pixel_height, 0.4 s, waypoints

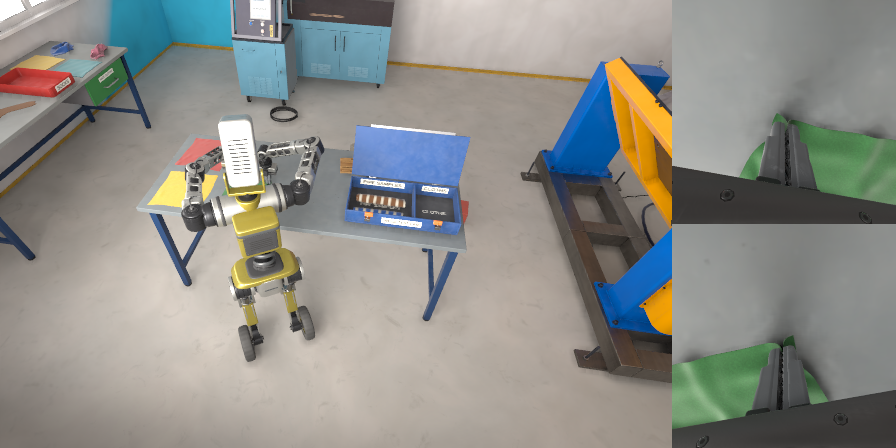R -343 1366 1592, 1 100 7, 99 0 -14, 2. L -528 1366 1619, 1 100 7, 99 0 -14, 2. Base. Camera 1386, 2 73 68, 100 -2 0

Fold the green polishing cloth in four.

R268181015498501499498 L235177015498499499498
